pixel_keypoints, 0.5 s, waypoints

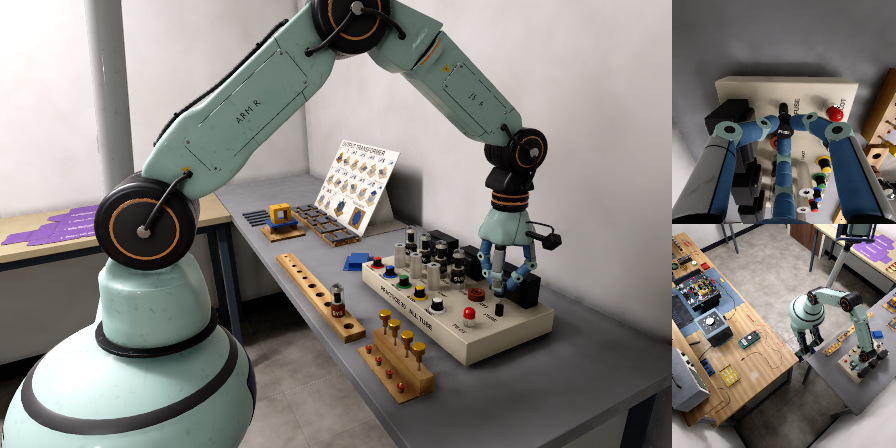R 309 111 752, 5 94 33, -100 2 9, 16, tips 0 -15 146, 14 8 146, -14 8 146. Base. Camera 493, -5 -94 -33

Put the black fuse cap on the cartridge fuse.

R670506498670594504659594502t500515492i481490489m519489488
